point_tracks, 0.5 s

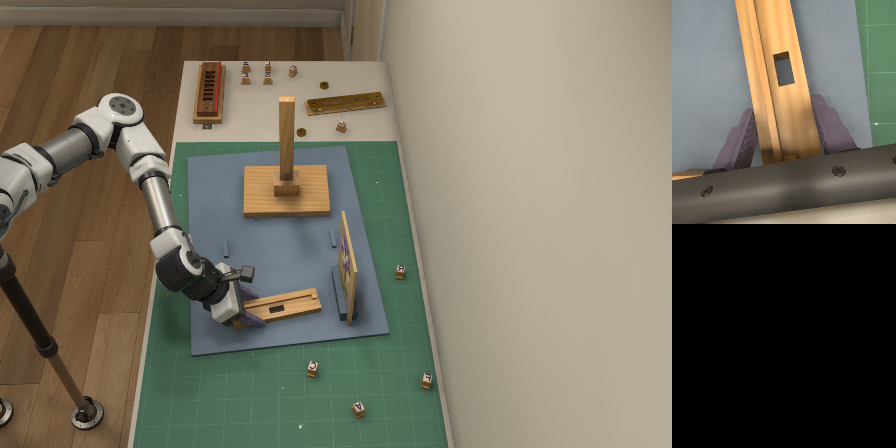R -165 176 1358, 52 43 74, 26 74 -62, 51. Base. Camera 1182, 5 -64 -76
0: (215.8, 288.7, 1.269)
1: (251.0, 295.3, 1.379)
2: (257.6, 323.9, 1.336)
base: (0.000, 0.000, 0.000)

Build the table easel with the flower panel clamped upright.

0: (215.6, 247.8, 1.231)
1: (253.1, 262.6, 1.336)
2: (256.6, 287.5, 1.297)
